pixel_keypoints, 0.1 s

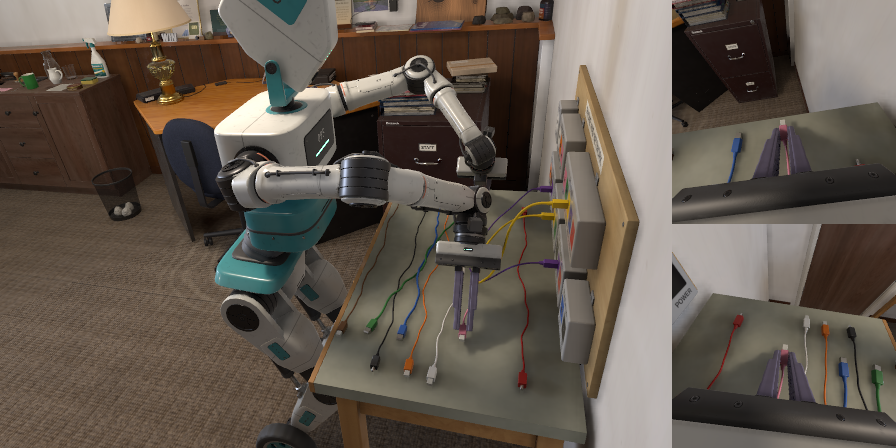R 260 205 1016, -11 98 -14, -95 -6 31, 14. L 442 -113 1495, 30 28 91, 94 8 -33, 14. Base. Camera 769, -11 -85 -52

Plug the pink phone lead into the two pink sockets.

R616535492618624493607623488 L633401490640425491632425489 B500500500
